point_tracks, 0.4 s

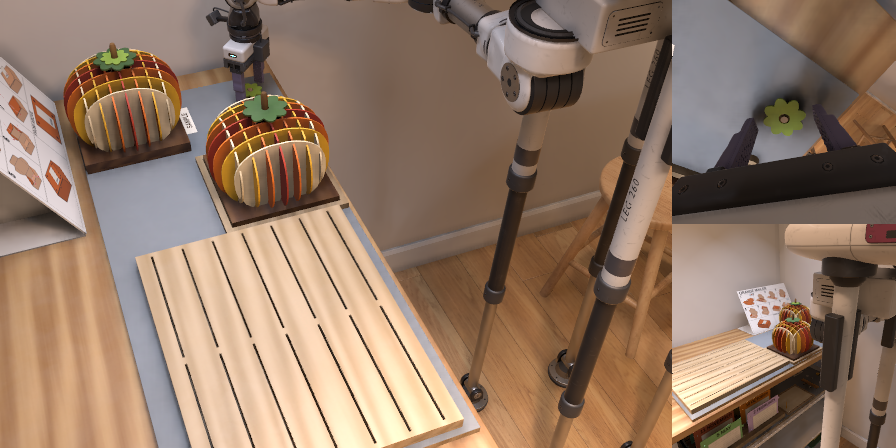R -180 -288 1721, 0 72 69, 40 -63 66, 69. Base. Camera 1016, 1 -72 -69
0: (244.6, 34.8, 1.638)
1: (238.8, 96.7, 1.691)
2: (258.9, 74.4, 1.751)
base: (0.000, 0.000, 0.000)

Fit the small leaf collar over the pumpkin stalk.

0: (244.6, 34.5, 1.639)
1: (243.4, 91.3, 1.705)
2: (254.5, 79.0, 1.738)
